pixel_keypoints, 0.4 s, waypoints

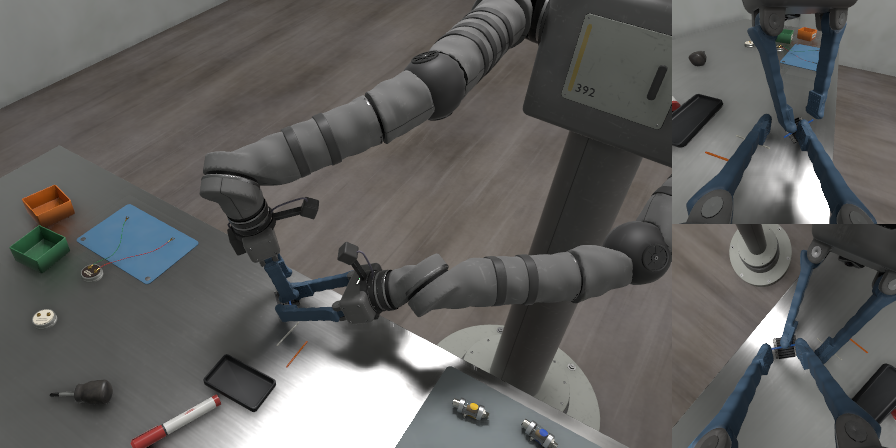R -89 102 1052, 25 67 71, 27 65 -71, 36. L -74 132 1038, -86 16 49, 33 -57 76, 40. Camera 826, 2 -74 -67

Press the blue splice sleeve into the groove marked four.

R426533515445581513452616514 L517604501463597503448635500
